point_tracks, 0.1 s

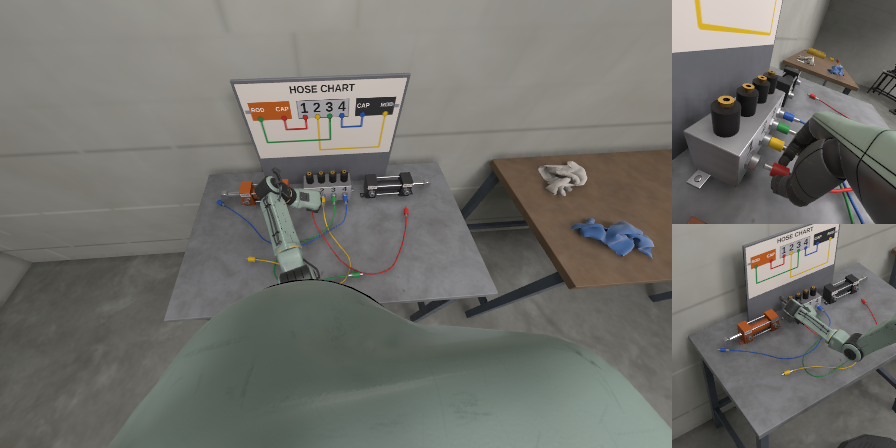R -106 -82 974, -2 25 97, 100 -5 3, 6, tips 20 40 148, 21 75 150, 8 55 75, -14 52 67. Base. Head -20 57. Camera 831, 0 -54 -84
0: (307.8, 193.6, 0.858)
1: (307.6, 204.2, 0.974)
2: (313.5, 203.9, 0.975)
3: (0.020, 0.040, 0.148)
4: (0.021, 0.075, 0.150)
5: (0.008, 0.055, 0.075)
6: (-0.014, 0.052, 0.067)
base: (0.000, 0.000, 0.000)
head: (-0.354, 1.002)

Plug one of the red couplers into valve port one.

0: (307.2, 192.4, 0.861)
1: (307.9, 203.2, 0.977)
2: (312.5, 203.1, 0.977)
3: (0.022, 0.048, 0.146)
4: (0.022, 0.068, 0.148)
